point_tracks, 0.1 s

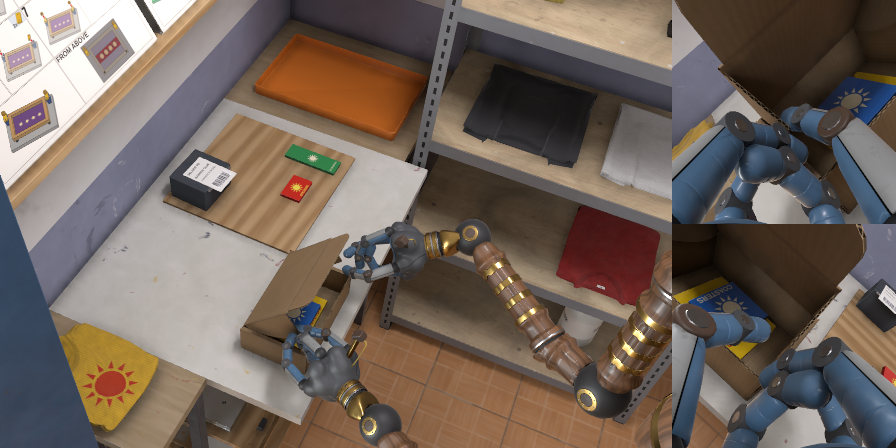R 32 85 1798, -95 20 24, 9 -55 83, 41, tips 0 -30 176, -16 0 151, 0 30 178, 25 0 113. L -87 236 1679, -61 -54 58, 77 -56 29, 0, tips 0 9 179, -15 0 152, 0 -7 169, 25 0 113. Base. Camera 1555, 7 -65 -76
0: (399.9, 250.4, 1.770)
1: (347.8, 268.3, 1.773)
2: (349.9, 252.5, 1.823)
3: (0.000, -0.030, 0.176)
4: (-0.016, 0.000, 0.151)
5: (0.000, 0.030, 0.178)
6: (0.025, 0.000, 0.113)
10: (328.4, 370.0, 1.609)
11: (298.0, 330.9, 1.682)
12: (290.6, 336.6, 1.676)
13: (0.000, 0.009, 0.179)
14: (-0.015, 0.000, 0.152)
15: (0.000, -0.007, 0.169)
16: (0.025, 0.000, 0.113)
base: (0.000, 0.000, 0.000)

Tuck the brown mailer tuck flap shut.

0: (406.3, 247.1, 1.736)
1: (355.0, 269.0, 1.750)
2: (358.0, 253.2, 1.801)
4: (-0.018, 0.001, 0.149)
5: (0.000, 0.030, 0.179)
6: (0.026, 0.000, 0.114)
10: (328.2, 370.1, 1.609)
11: (297.9, 330.9, 1.682)
12: (290.5, 336.6, 1.676)
13: (0.000, -0.006, 0.169)
14: (-0.018, 0.000, 0.149)
15: (0.000, 0.001, 0.164)
16: (0.026, 0.000, 0.114)
